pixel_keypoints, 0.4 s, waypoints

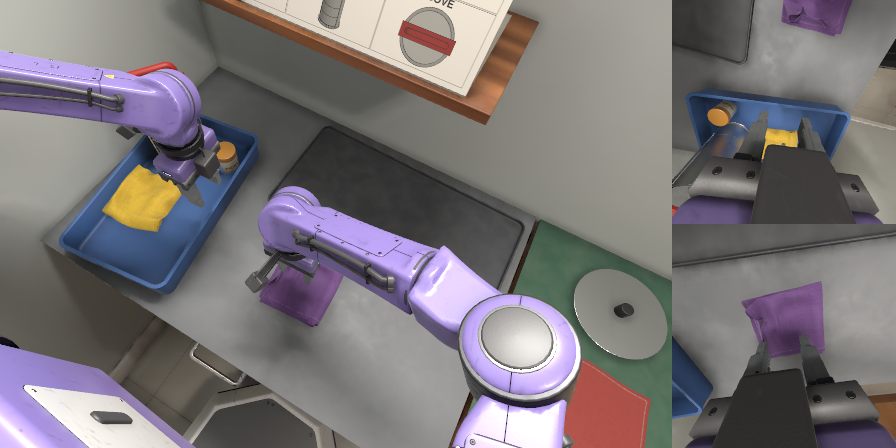R -73 86 751, -4 45 89, 89 42 -17, 44. L -237 -65 708, -4 45 89, -43 80 -43, 44. Base. Camera 798, 4 -45 -89

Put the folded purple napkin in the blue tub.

R536587376511608395544633393 L410432538411506533429466532 B500500500
